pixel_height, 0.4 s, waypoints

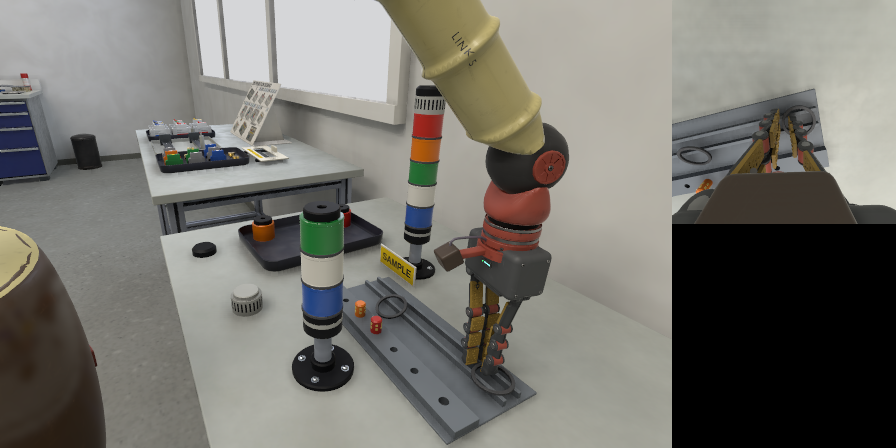R 210 372 417, 0 100 0, 28 0 -96, 14. Camera 405, 0 39 92, 100 -1 0

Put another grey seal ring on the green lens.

R483357029500500501493
